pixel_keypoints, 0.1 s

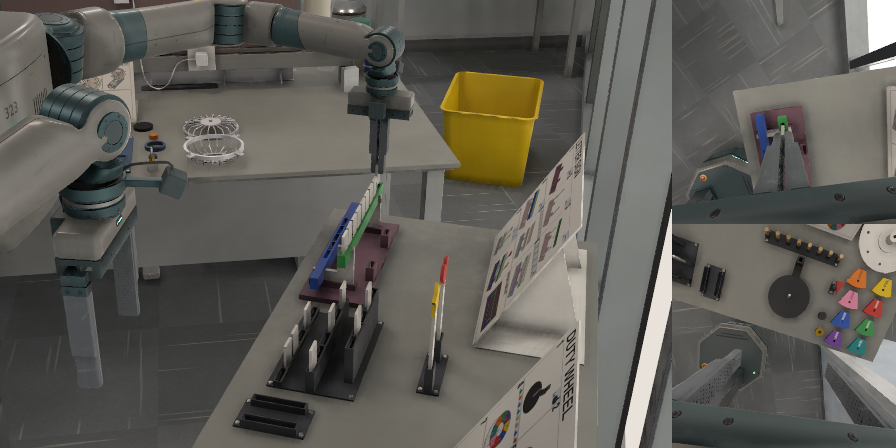R -255 129 1016, -2 89 46, -9 46 -88, 128. L 89 -121 1896, -2 89 46, 97 13 -22, 4. Base. Camera 921, 2 -89 -46

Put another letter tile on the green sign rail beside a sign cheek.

R265530500 L542341502544421503536420502 B500500500
